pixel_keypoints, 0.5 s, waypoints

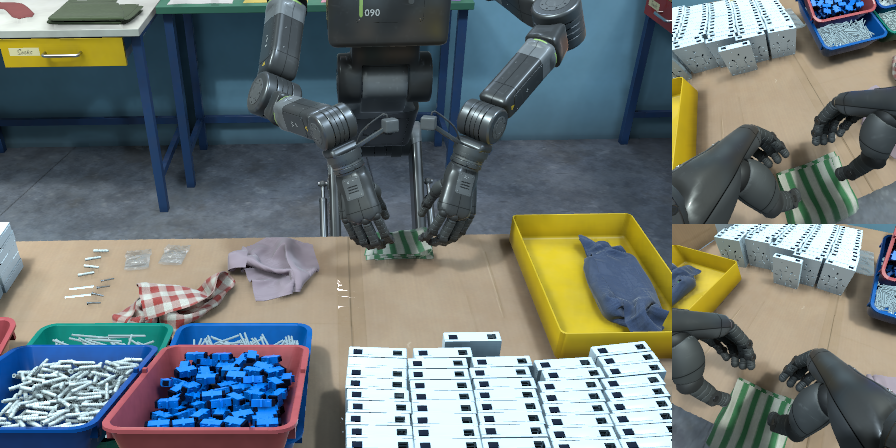R 96 5 1361, 44 52 73, 3 81 -59, 44, tips 14 18 124, 21 76 125, 4 76 125, -13 77 121, -28 79 109. L 170 0 1361, -43 54 72, -3 -81 59, 44, tips 15 -17 124, 21 -77 126, 4 -76 125, -13 -76 122, -28 -79 110. Base. Camera 808, -1 -85 -53

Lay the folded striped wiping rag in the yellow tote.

R514434501537471501540512496t500500500i500500500m500500500r500500500l500500500 L617423516583464516588511501t500512500i500488500m500487500r500487500l500489499 B500500500
